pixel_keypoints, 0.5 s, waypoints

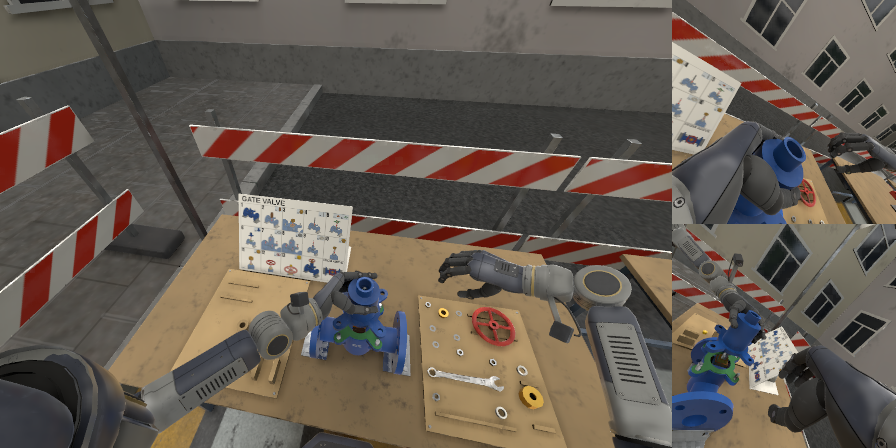R 271 141 591, -38 46 80, -75 -66 2, 40, tips 15 19 125, 21 74 126, 4 75 125, -12 75 122, -27 77 109. L 83 162 592, 97 20 14, -4 71 -71, 61, tips 13 -12 123, 20 -95 127, 3 -80 126, -13 -87 122, -27 -92 108. Base. Camera 1566, 0 -71 -70

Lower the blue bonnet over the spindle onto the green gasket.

R662565498625602499607579498t500500500i500500500m500500500r500500500l500500500 L485600533535632543533594523t512442477i501523502m501510498r500500500l500500500 B500500500
